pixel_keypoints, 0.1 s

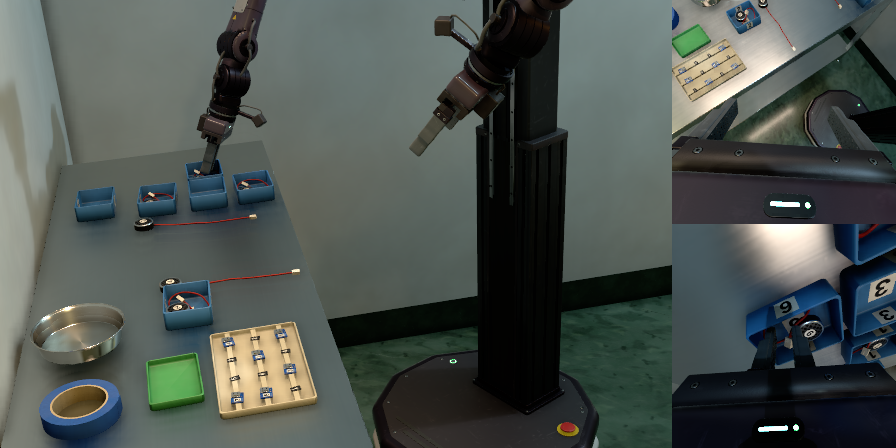R -295 -132 2149, -31 91 30, -11 27 -96, 18. L 150 -138 1412, -49 62 62, 48 -40 78, 110. Base. Camera 792, -7 -91 -42

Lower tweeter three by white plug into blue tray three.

R385340500 L643278500614342500580384500 B500500500
